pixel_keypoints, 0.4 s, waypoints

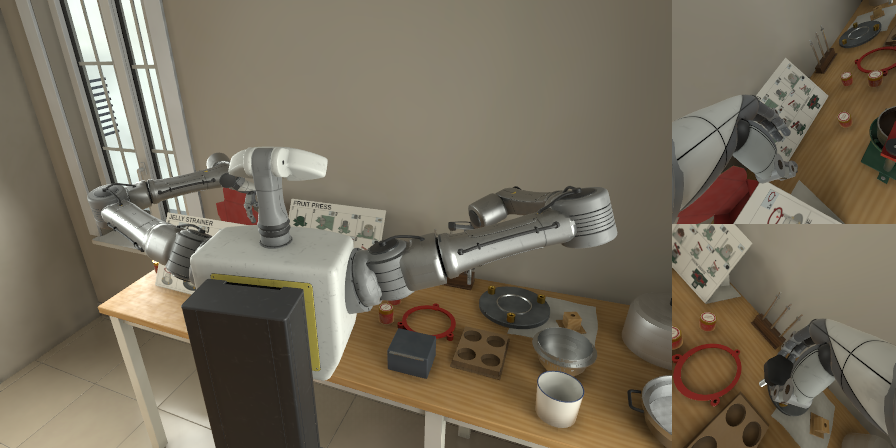R 406 107 1411, 7 90 42, 14 -43 89, 45, tips 14 21 134, 26 82 135, 7 82 135, -11 47 60. L -259 -24 1623, 6 90 42, -82 29 -50, 42, tips 14 -22 134, 25 -80 135, 7 -80 135, -11 -43 71. Base. Camera 995, -6 -90 -43

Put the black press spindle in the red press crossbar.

R636498500635557505633546496t501534490i498481496m500484495r500500500 L421440500419491501433484498t500501500m500500500r500499500 B495512515
